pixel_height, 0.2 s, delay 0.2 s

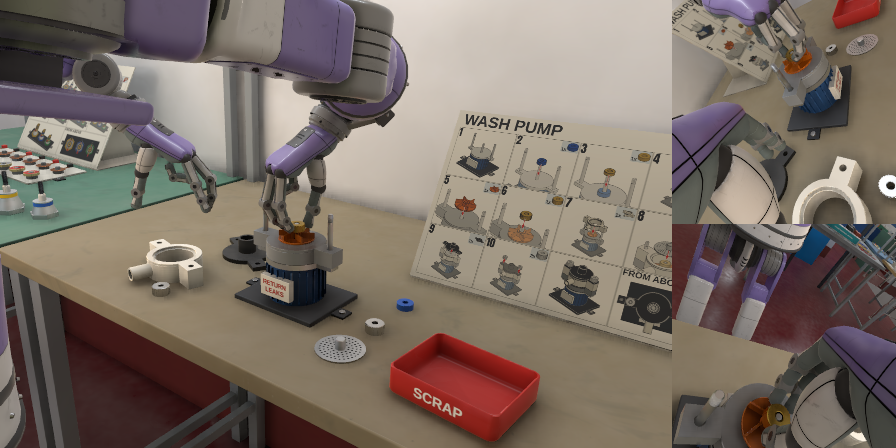R -51 288 824, 0 100 0, -88 0 -48, 19, tips 16 29 125, 24 62 125, 6 64 125, -10 42 56. L -259 294 914, 0 100 0, -100 0 1, 96, tips 15 10 123, 23 -104 125, 6 -104 125, -10 -40 66. Base. Camera 416, 1 33 94, 100 -3 0

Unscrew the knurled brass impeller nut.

R295219128500583499510t499495499i500507500m500505500r500499505 L171202122t500500500i500500500m500500500r500500500
